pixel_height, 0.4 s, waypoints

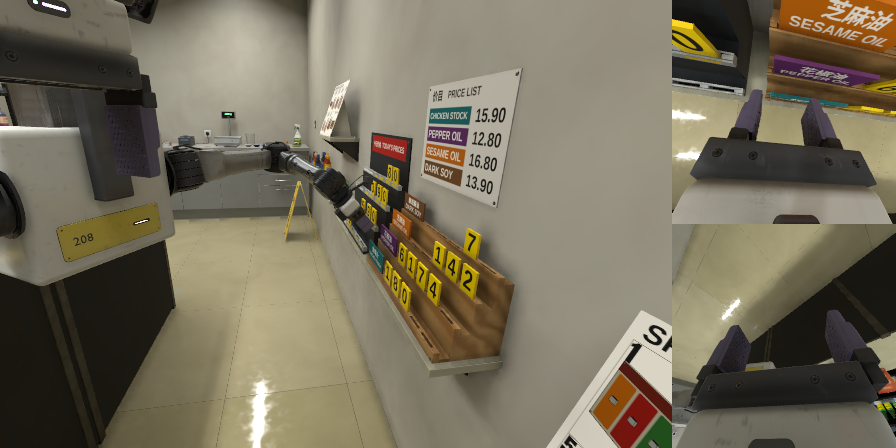R -175 33 203, 0 100 0, -38 0 -93, 94. L 97 312 958, 66 74 12, 17 0 -98, 50. Base. Camera 454, 1 31 95, 100 -2 0

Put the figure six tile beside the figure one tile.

R058168421 L388237151500500500500 B500500500
